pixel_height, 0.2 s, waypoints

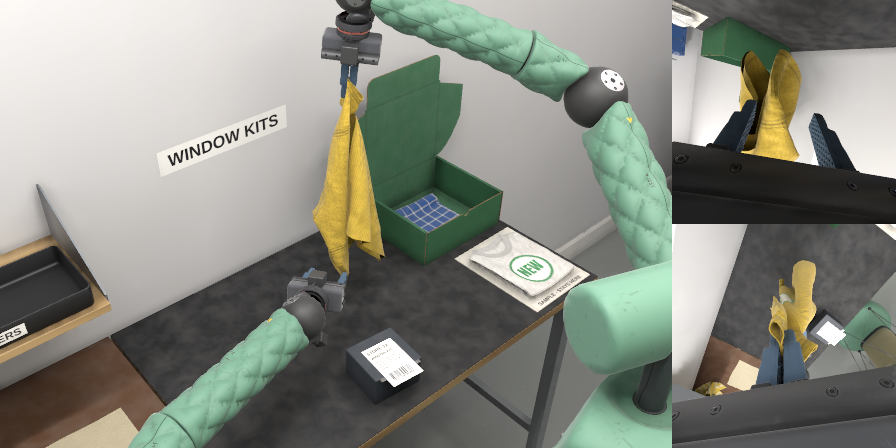R 13 673 1362, -9 100 1, 99 9 -13, 3. L -34 1036 1219, 21 30 93, -97 0 22, 60. Base. Camera 1223, -1 59 81, 100 2 0

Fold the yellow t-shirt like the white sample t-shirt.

R347090550500500500497 L332272185507501499500 B500500500
